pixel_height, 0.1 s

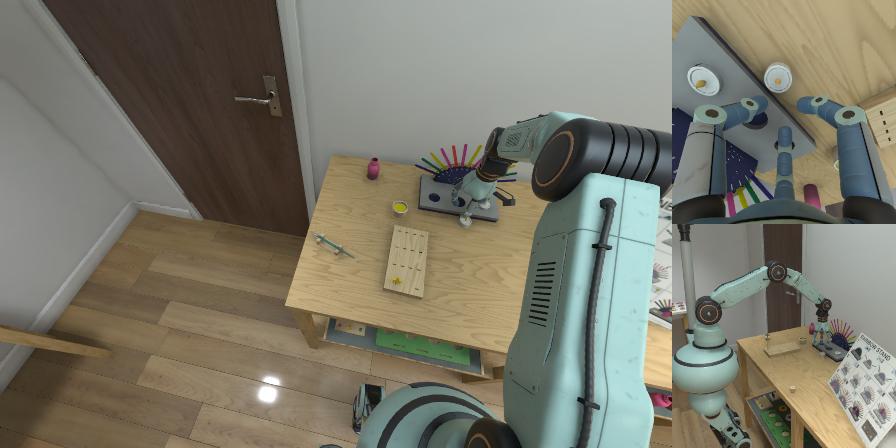R 409 683 506, 1 100 0, -99 1 -16, 38, tips 0 -29 147, 22 12 146, -22 14 147. Base. Head 12 57. Camera 756, 0 84 54, 100 0 0

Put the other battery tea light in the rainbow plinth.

R470210072500486500510t500497500i505503500m495503500 B500500500 E499499
